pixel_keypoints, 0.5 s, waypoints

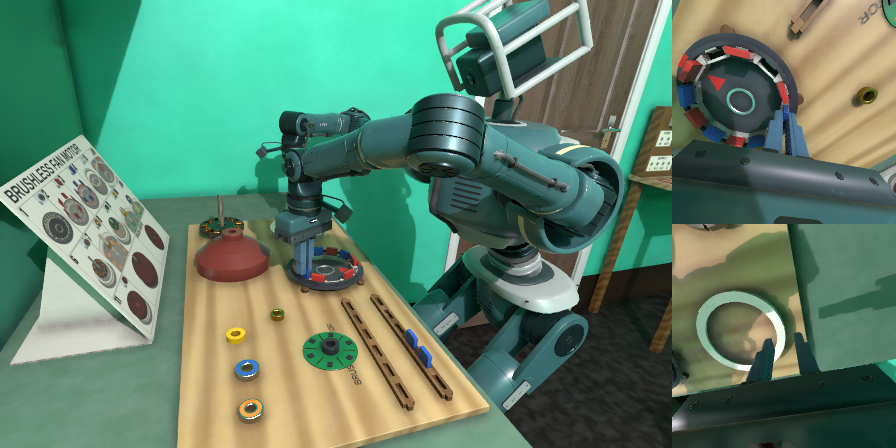R -118 -67 1082, -4 93 37, -30 -37 88, 28. L -65 86 782, -5 93 38, -67 25 -70, 6. Base. Camera 431, 5 -92 -38

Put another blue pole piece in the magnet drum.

L468483503459571496475561509 B500500500
